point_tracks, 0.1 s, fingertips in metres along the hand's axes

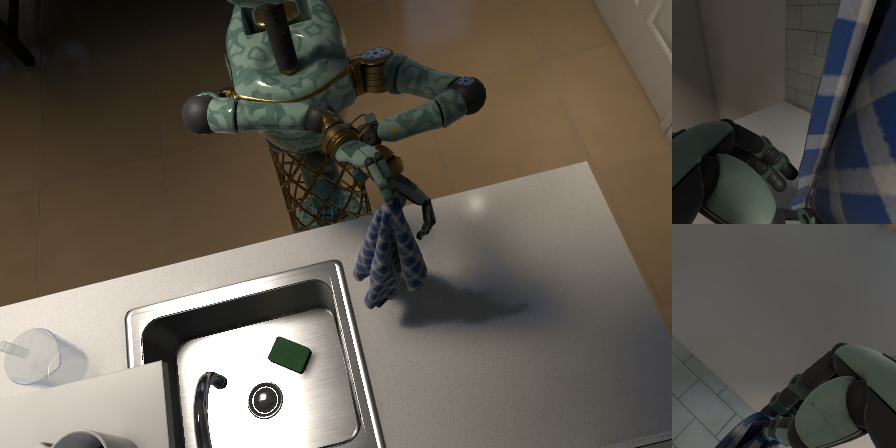R 90 -45 912, 53 85 7, 15 -1 -99, 0, tips 10 33 104, 18 40 105, 3 44 107. L 145 16 1115, -4 93 37, -98 -11 17, 26, tips 13 -20 104, 18 -58 105, 3 -59 105. Camera 2182, -11 -41 -91
0: (351.6, 130.8, 0.904)
1: (389.5, 195.5, 0.922)
2: (392.5, 194.7, 0.902)
3 thumb: (0.010, 0.033, 0.104)
4 index: (0.018, 0.040, 0.105)
5 middle: (0.003, 0.044, 0.107)
10: (414.5, 172.2, 1.071)
11: (397.3, 229.8, 1.119)
12: (420.7, 232.4, 1.111)
13 thumb: (0.013, -0.020, 0.104)
14 index: (0.018, -0.058, 0.105)
15 middle: (0.003, -0.059, 0.105)

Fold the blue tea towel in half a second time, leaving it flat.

0: (351.5, 130.9, 0.904)
1: (389.3, 195.5, 0.922)
2: (392.4, 194.8, 0.902)
3 thumb: (0.017, 0.066, 0.086)
4 index: (0.015, 0.019, 0.092)
5 middle: (0.004, 0.030, 0.099)
10: (414.6, 173.3, 1.069)
11: (398.3, 231.1, 1.117)
12: (420.1, 233.5, 1.110)
13 thumb: (0.013, -0.022, 0.104)
14 index: (0.018, -0.056, 0.105)
15 middle: (0.003, -0.055, 0.105)
